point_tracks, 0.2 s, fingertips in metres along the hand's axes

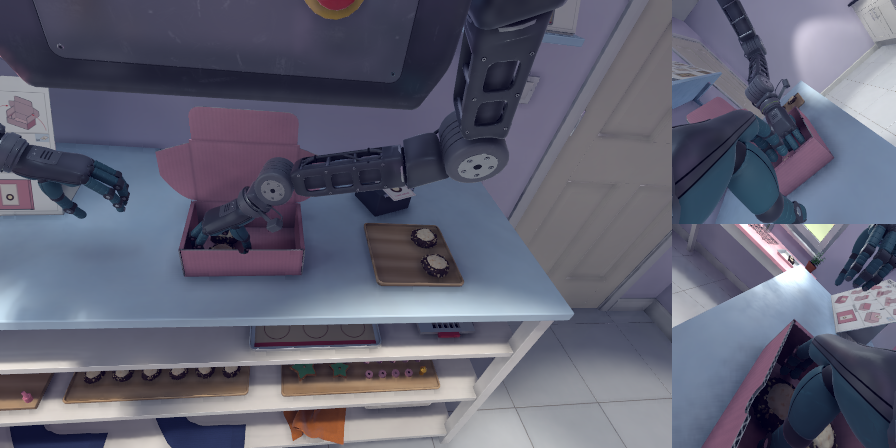R -245 59 808, -17 68 71, -98 -3 -20, 81, tips 16 -2 124, 24 92 125, 6 96 125, -10 40 65. L -436 -29 681, 17 62 77, -98 20 5, 62, tips 15 -8 125, 21 -86 126, 4 -86 125, -13 -86 122. Base. Camera 624, 13 -76 -64
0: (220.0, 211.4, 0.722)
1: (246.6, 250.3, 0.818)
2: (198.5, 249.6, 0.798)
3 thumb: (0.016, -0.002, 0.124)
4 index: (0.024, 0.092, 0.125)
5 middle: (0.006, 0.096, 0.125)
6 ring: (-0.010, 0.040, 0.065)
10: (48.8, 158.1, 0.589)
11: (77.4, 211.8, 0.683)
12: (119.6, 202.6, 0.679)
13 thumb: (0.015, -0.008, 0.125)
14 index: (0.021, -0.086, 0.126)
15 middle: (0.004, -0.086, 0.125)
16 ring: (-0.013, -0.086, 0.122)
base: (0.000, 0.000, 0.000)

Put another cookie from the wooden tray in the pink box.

0: (219.7, 190.3, 0.697)
1: (240.8, 232.8, 0.790)
2: (204.0, 231.8, 0.775)
3 thumb: (0.016, 0.018, 0.125)
4 index: (0.023, 0.083, 0.126)
5 middle: (0.006, 0.084, 0.125)
6 ring: (-0.010, 0.040, 0.062)
10: (49.0, 157.9, 0.589)
11: (77.4, 211.6, 0.683)
12: (119.9, 202.4, 0.679)
